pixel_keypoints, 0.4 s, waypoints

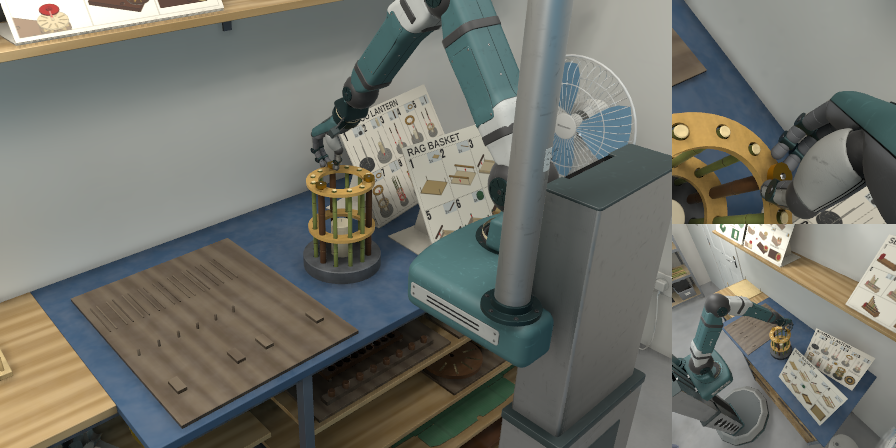R -14 -143 1648, 12 82 56, -71 -33 63, 20, tips 13 31 123, 21 67 125, 4 64 126. Base. Camera 1764, -2 -88 -48

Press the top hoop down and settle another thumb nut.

R487341501497411503490407497t506533485i499488496m501482492 B500500500
